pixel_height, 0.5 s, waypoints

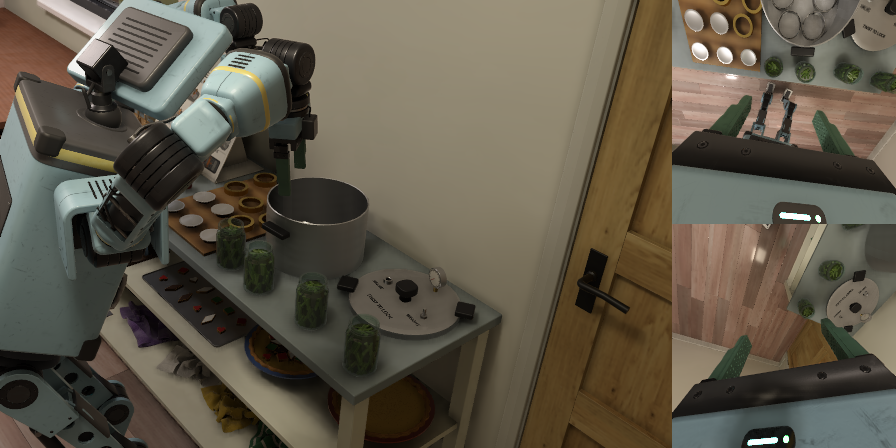R -34 595 1213, 8 100 1, 20 -3 98, 98. L -170 646 1627, 1 100 1, 57 0 -82, 86. Base. Camera 1082, 4 49 87, 100 -7 0

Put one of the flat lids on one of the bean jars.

R300225390531585504500 L225141333499478500500 B500500500
